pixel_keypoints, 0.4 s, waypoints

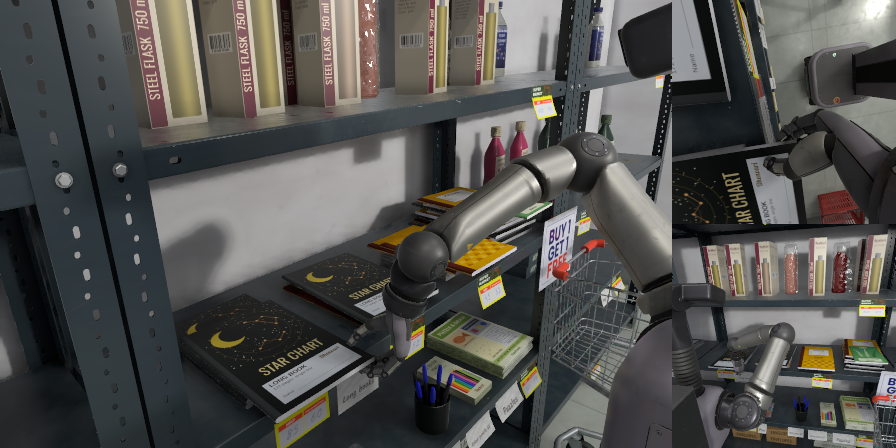R 39 202 746, -78 46 41, 55 83 12, 26, tips 13 20 104, 18 59 105, 3 59 105, -10 59 102. Base. Camera 459, -5 -95 -32

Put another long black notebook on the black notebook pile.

R612649486537674487552709487t500500500i500500500m500500500r500500500 B500500500
